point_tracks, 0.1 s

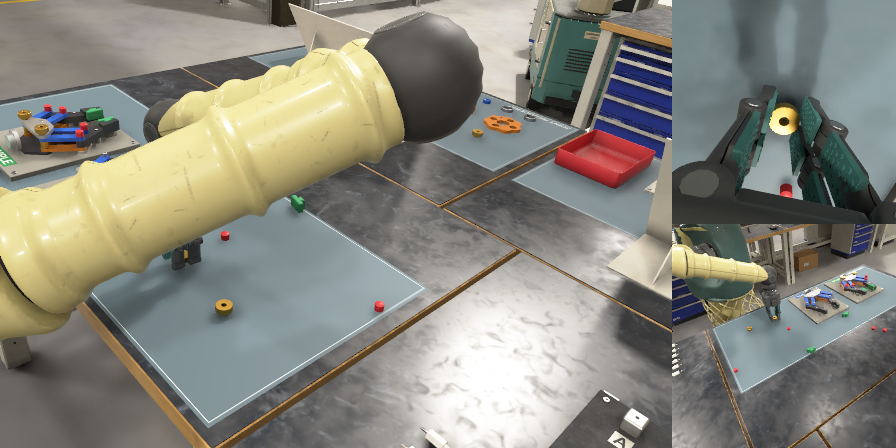R -268 47 1027, -9 84 54, -62 -47 63, 24. Base. Camera 648, 9 -84 -54
0: (176.4, 190.0, 0.962)
1: (186.1, 256.7, 1.013)
2: (174.6, 243.9, 1.041)
base: (0.000, 0.000, 0.000)

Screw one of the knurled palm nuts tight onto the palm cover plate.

0: (174.5, 170.6, 0.945)
1: (181.4, 236.1, 1.003)
2: (175.9, 230.3, 1.016)
